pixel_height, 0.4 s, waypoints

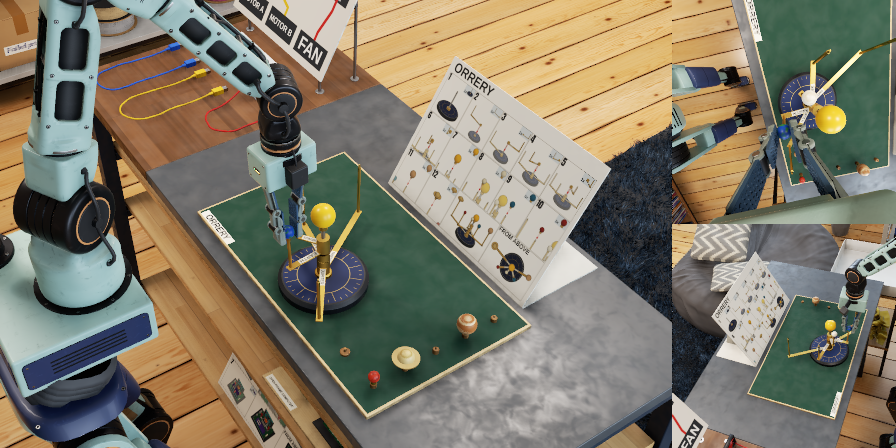R -77 1057 1136, 3 100 1, 81 -3 59, 21. Base. Camera 1242, 0 68 74, 100 -1 0

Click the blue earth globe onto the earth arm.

R287229182500500500514 B500500500
